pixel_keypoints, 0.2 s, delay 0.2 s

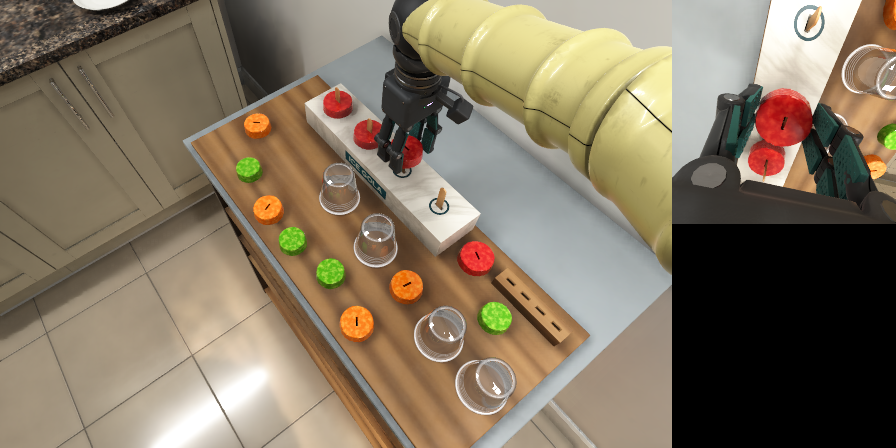R 116 -127 709, 4 49 87, -81 53 -27, 56. Camera 1566, -3 -49 -87

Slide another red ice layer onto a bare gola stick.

R575320533583383527551413530
